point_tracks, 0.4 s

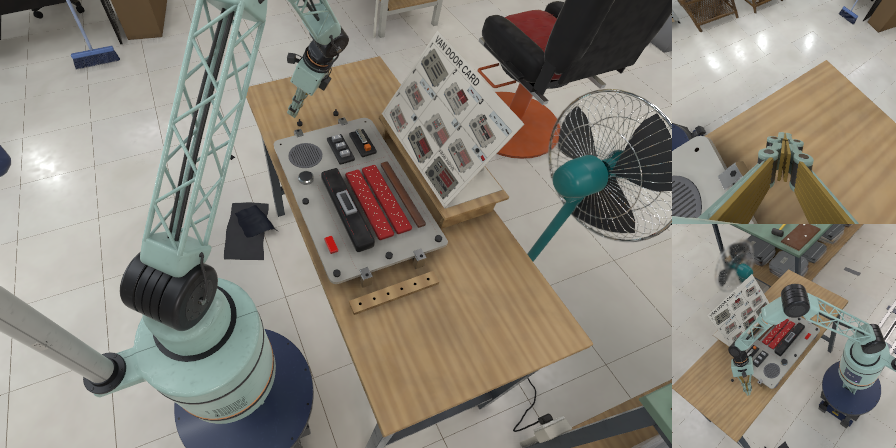R -146 -394 1454, -38 38 84, 40 -75 52, 0. Base. Camera 1036, 0 -57 -82
0: (303.6, 86.7, 1.352)
1: (291.5, 111.2, 1.448)
2: (294.1, 107.7, 1.459)
base: (0.000, 0.000, 0.000)

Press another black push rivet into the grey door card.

0: (304.8, 89.9, 1.363)
1: (292.7, 114.1, 1.459)
2: (295.3, 110.5, 1.469)
